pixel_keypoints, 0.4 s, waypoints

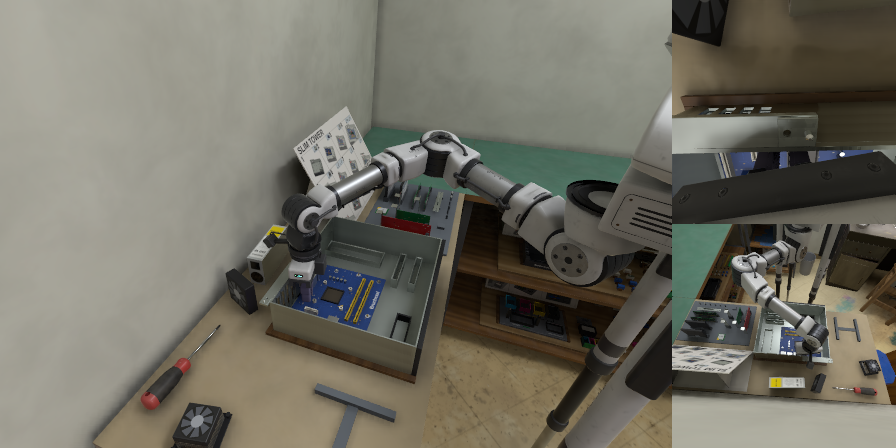R -67 164 840, 0 83 56, 16 -55 82, 12. Base. Camera 623, 0 -83 -56

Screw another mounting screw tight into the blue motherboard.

R468543500470606506472598494 B500500500
